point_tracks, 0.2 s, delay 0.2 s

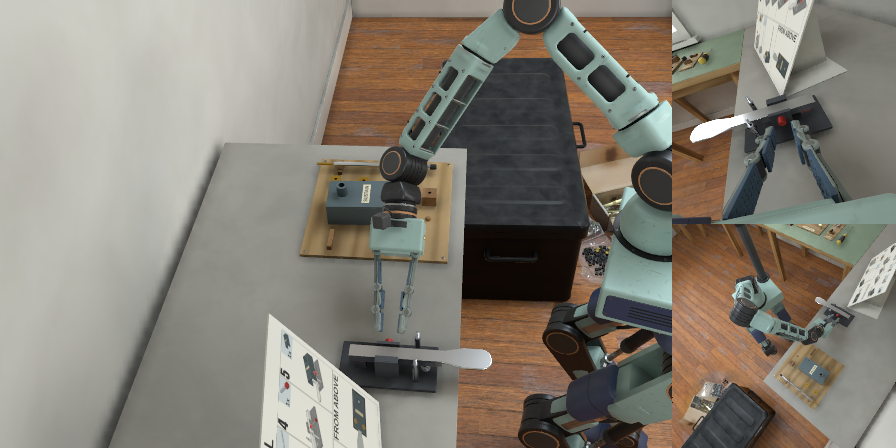R 98 171 1346, -9 99 -14, -98 -6 19, 28. Base. Camera 1957, -9 -70 -71
0: (395.3, 252.5, 1.363)
1: (403.1, 320.6, 1.342)
2: (376.6, 318.2, 1.351)
base: (0.000, 0.000, 0.000)

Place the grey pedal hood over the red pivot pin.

0: (401.9, 207.2, 1.363)
1: (415.4, 278.9, 1.346)
2: (362.2, 265.8, 1.390)
